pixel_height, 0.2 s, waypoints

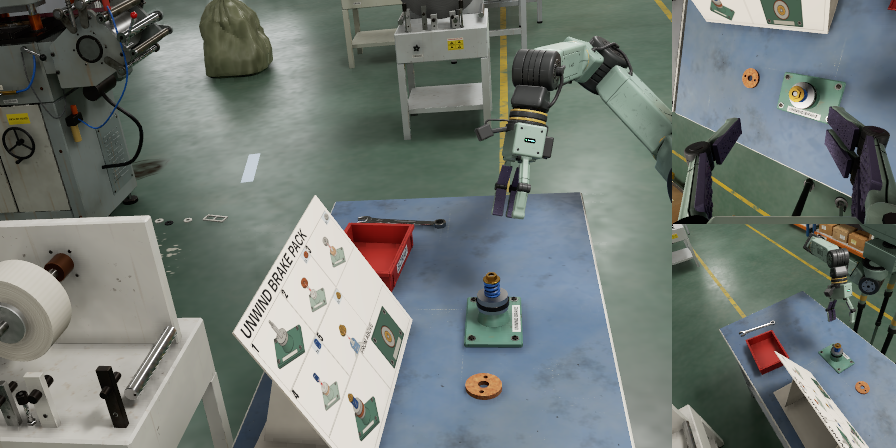R 224 621 1229, -28 87 -41, -6 41 91, 90. Base. Camera 830, -6 44 90, 99 13 0

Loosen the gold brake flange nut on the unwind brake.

R503221193505541494500 B500500500
